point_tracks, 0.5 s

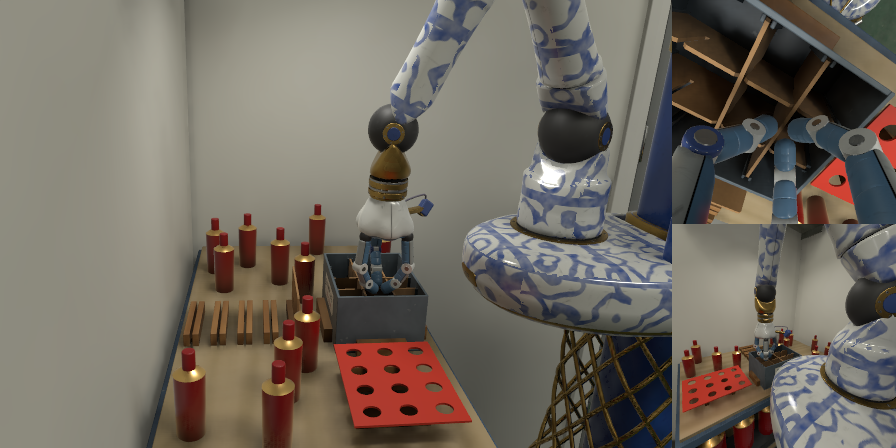R 70 96 929, -6 94 35, 14 35 -92, 10, tips 0 -15 147, 9 7 145, -10 7 146. Base. Camera 485, 4 -95 -31
0: (384.5, 212.5, 0.888)
1: (376.2, 278.1, 0.943)
2: (380.2, 286.3, 0.916)
3: (0.000, -0.015, 0.147)
4: (0.009, 0.007, 0.145)
5: (-0.010, 0.007, 0.146)
base: (0.000, 0.000, 0.000)

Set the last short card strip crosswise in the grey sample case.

0: (385.5, 203.4, 0.883)
1: (376.9, 269.5, 0.940)
2: (381.3, 278.3, 0.910)
3: (0.000, -0.015, 0.146)
4: (0.013, 0.007, 0.146)
5: (-0.012, 0.007, 0.147)
